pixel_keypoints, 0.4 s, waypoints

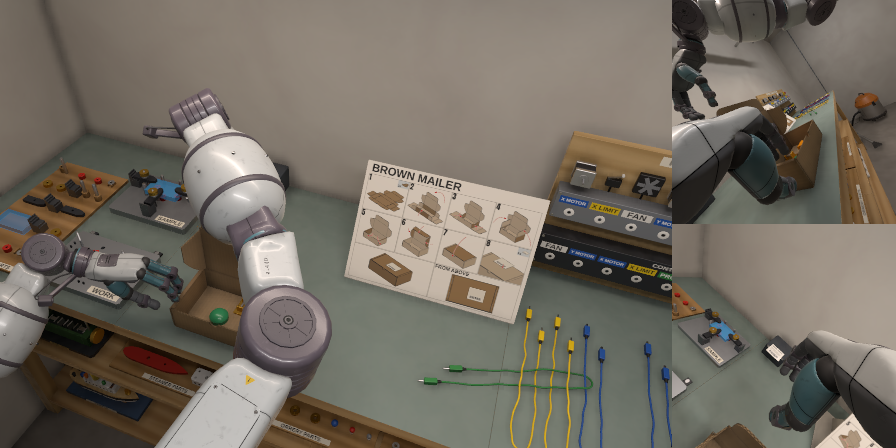R -249 -99 1161, -3 74 67, 11 -67 74, 56, tips 21 20 154, 30 97 155, 6 96 155. L -384 165 1182, 55 60 58, -84 42 35, 40, tips 21 -28 153, 30 -88 154, 6 -89 155. Base. Camera 1009, 3 -74 -68

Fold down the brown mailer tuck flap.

R379361499381446502390417497t500500500 L286570504320620503337607505t500500500i500500500m500501499 B500500500
